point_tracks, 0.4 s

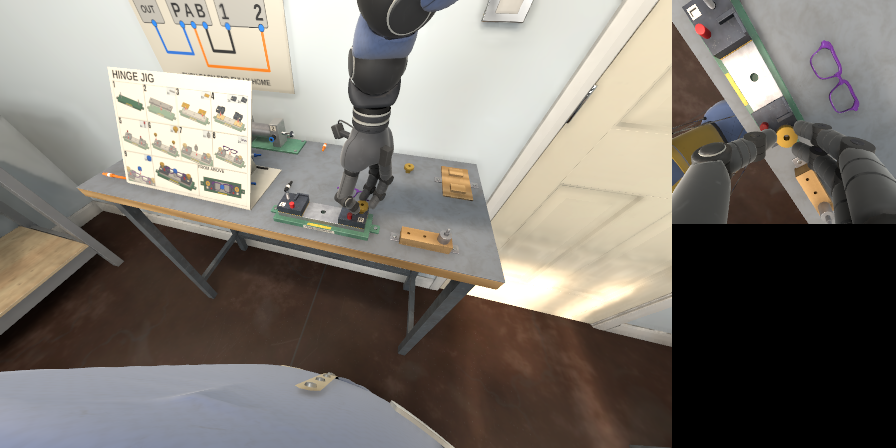R 58 -49 504, 1 65 76, 75 -51 43, 20, tips 0 -21 176, 15 22 178, -15 21 178. Base. Camera 426, 0 -66 -75
0: (365.8, 154.2, 0.413)
1: (354.4, 205.4, 0.496)
2: (366.7, 197.2, 0.513)
3: (0.000, -0.021, 0.176)
4: (0.015, 0.022, 0.178)
5: (-0.015, 0.021, 0.178)
base: (0.000, 0.000, 0.000)

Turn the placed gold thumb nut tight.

0: (364.3, 153.4, 0.415)
1: (354.7, 200.3, 0.507)
2: (365.4, 200.6, 0.505)
3: (0.000, -0.010, 0.173)
4: (0.015, 0.015, 0.176)
5: (-0.015, 0.013, 0.176)
